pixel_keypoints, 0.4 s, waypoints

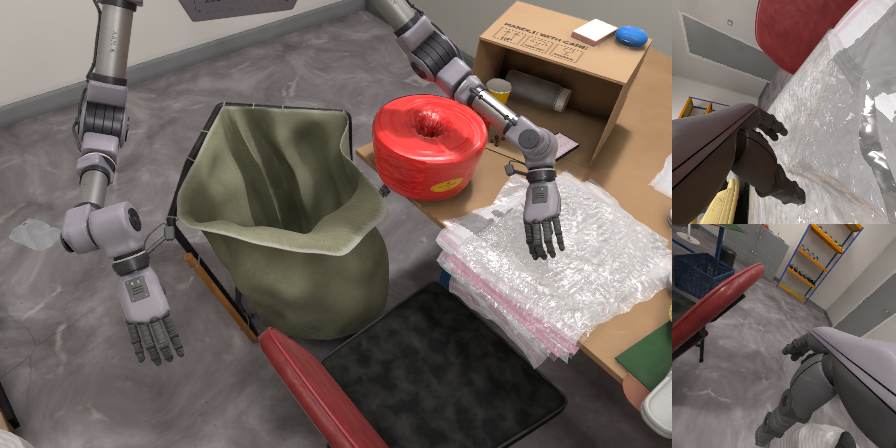R -321 202 1111, 7 73 68, 42 60 -68, 96, tips 15 -12 123, 26 105 124, 5 106 125, -16 106 122, -40 102 103. L 482 40 1358, 40 81 43, 46 -58 67, 78, tips 13 -3 126, 25 -95 127, 5 -97 125, -15 -96 122, -38 -93 107. Base. Camera 1746, 2 -70 -72

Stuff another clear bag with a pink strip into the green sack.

R314596500 L691461503706518488702532518t504456490i497532496m500525498r501507500l501505502 B500500500
